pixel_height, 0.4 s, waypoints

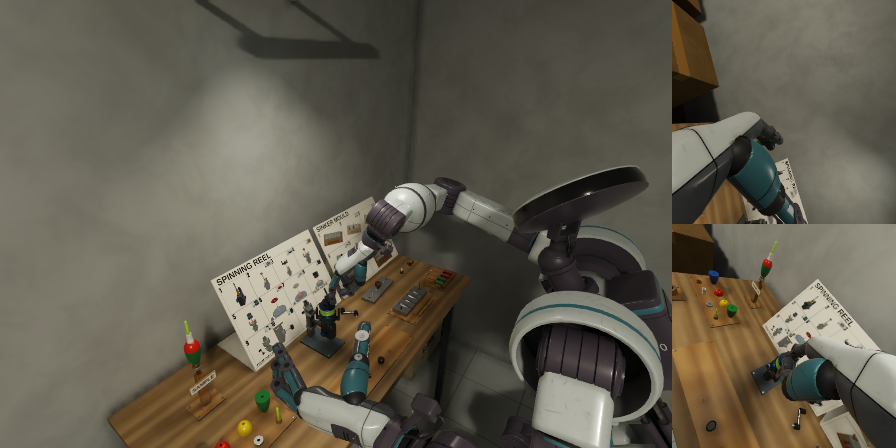R 46 614 853, 18 98 3, -98 17 13, 0, tips 44 96 117, 39 130 151, 7 49 80. L -33 408 436, -14 -12 98, 97 -24 11, 119, tips 21 14 152, 30 -130 154, 6 -130 154. Base. Camera 817, -1 41 91, 100 3 0

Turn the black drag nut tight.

R348293203500500500500t500500500i501505499m500500501 L321342409t500500500i500500500m500500500
